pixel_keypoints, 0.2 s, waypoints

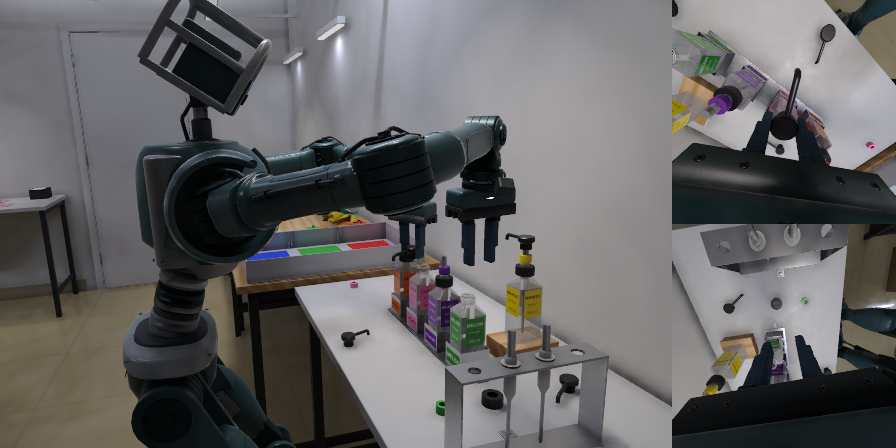R 249 57 859, 4 98 22, -93 11 -35, 32. L 180 65 1162, 4 98 21, -65 -14 75, 33. Base. Camera 524, -4 -98 -21

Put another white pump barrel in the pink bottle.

R654453428664559431639566428 L589448468588524460592526478 B500500500
